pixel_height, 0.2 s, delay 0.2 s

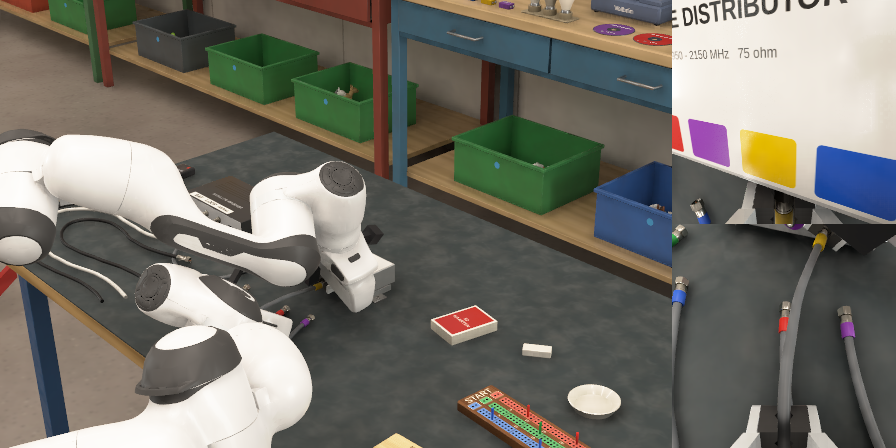R -167 932 1574, 41 60 68, 85 0 -52, 6. L -47 929 1693, -12 88 46, 58 44 -68, 11. Camera 968, -1 44 90, 100 3 0

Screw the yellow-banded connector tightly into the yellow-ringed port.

R251318036500500500497 L325280037500500500511
